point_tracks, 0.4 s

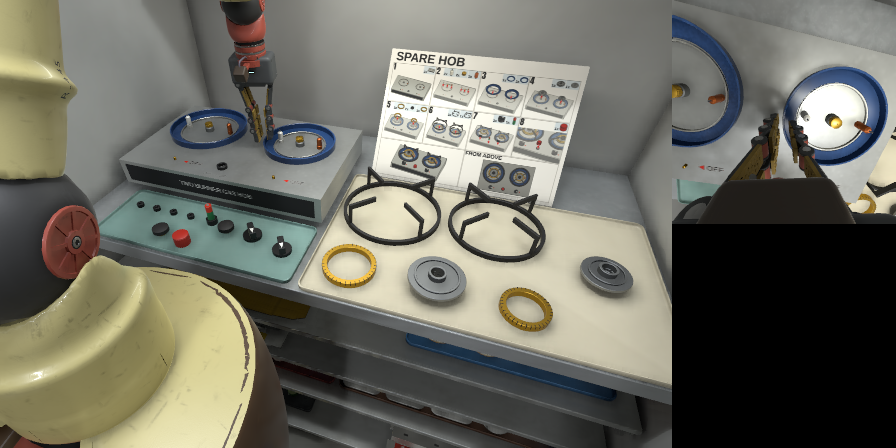R -174 -224 960, 3 76 65, 100 3 -8, 15. Base. Camera 1381, -1 -75 -66
0: (254.6, 80.6, 0.882)
1: (255.6, 129.9, 0.961)
2: (269.8, 130.0, 0.958)
base: (0.000, 0.000, 0.000)

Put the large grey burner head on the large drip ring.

0: (268.6, 70.0, 0.822)
1: (259.4, 123.3, 0.903)
2: (292.0, 124.1, 0.896)
